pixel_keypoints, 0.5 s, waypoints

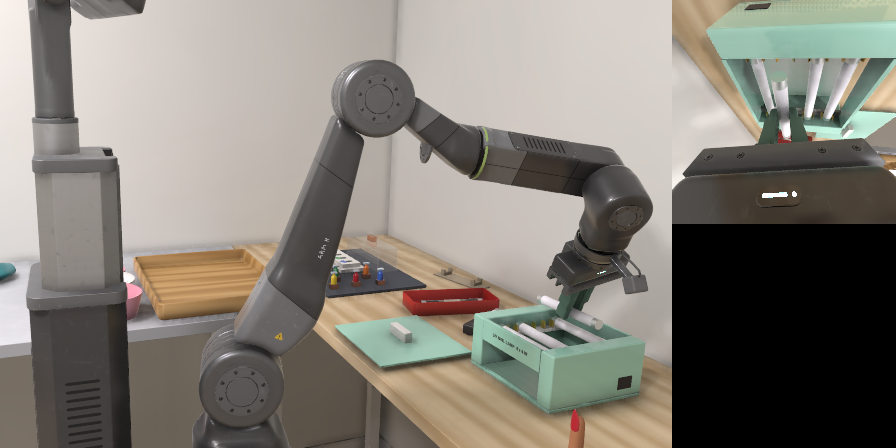R 377 136 1111, -8 75 66, -91 22 -35, 14. Base. Camera 480, 3 -98 -21

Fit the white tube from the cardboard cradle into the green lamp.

R752566506733641503723645508 B500500500
